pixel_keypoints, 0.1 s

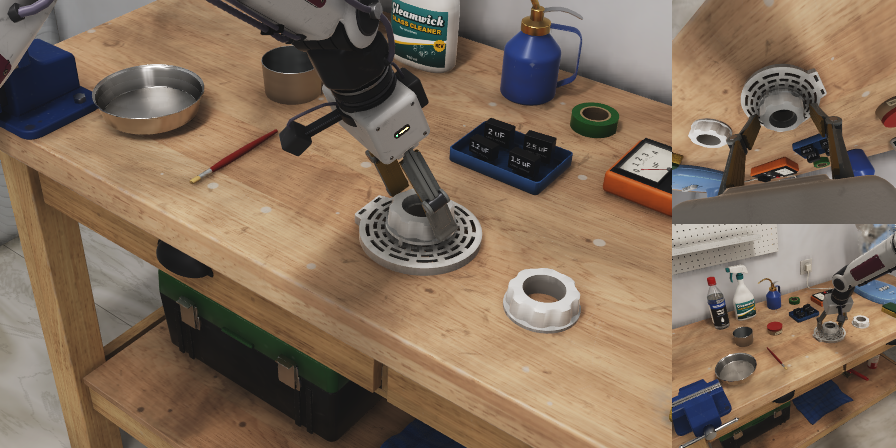R 92 -24 1099, 35 61 71, -50 -52 70, 85. Camera 685, 0 -80 -60

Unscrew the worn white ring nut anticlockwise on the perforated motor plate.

R541348511595508496568429505
